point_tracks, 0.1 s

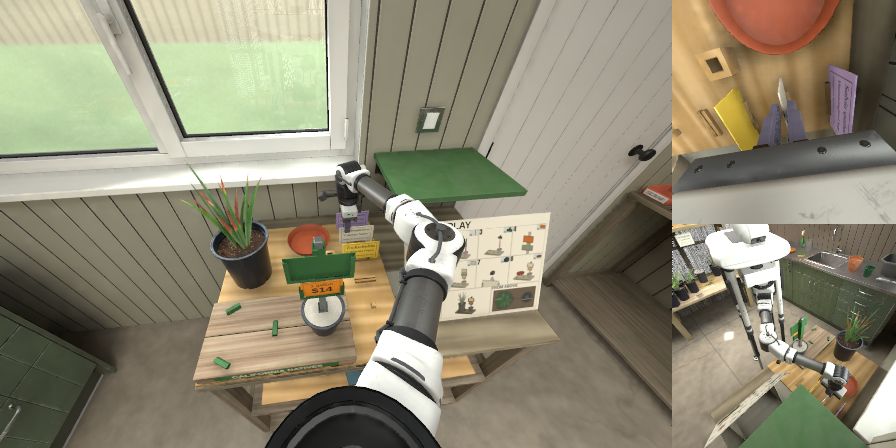R 39 13 862, 0 74 67, -12 -66 74, 11. Base. Head 9 42. Camera 682, 0 -74 -67
0: (346.8, 200.0, 0.781)
1: (346.4, 229.5, 0.850)
2: (345.1, 223.8, 0.873)
base: (0.000, 0.000, 0.000)
head: (0.158, 0.734)

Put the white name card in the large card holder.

0: (346.8, 199.9, 0.781)
1: (346.2, 228.5, 0.854)
2: (345.3, 224.7, 0.869)
